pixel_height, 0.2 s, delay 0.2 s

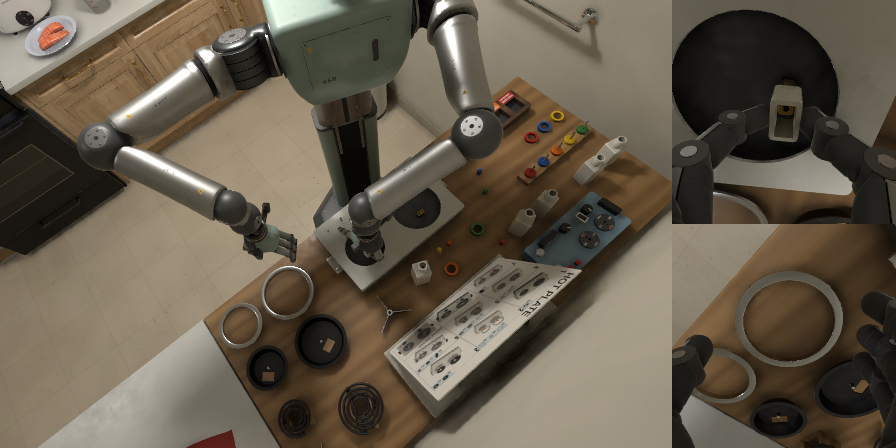R -318 1022 369, 1 100 0, 100 -1 -3, 99, tips 0 -59 145, 23 57 147, 0 57 147, -23 57 147. L -48 1116 395, -2 100 3, 64 3 -77, 16, tips 0 18 145, 23 -104 128, 0 -15 147, -23 -104 128. Base. Camera 1204, -12 91 40, 99 13 0

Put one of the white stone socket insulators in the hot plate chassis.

R272250183500500500501t500500500i500500500m500500500r500500500 L368249085501502501485t500495498i500499499m500509497r500499499 B500500500
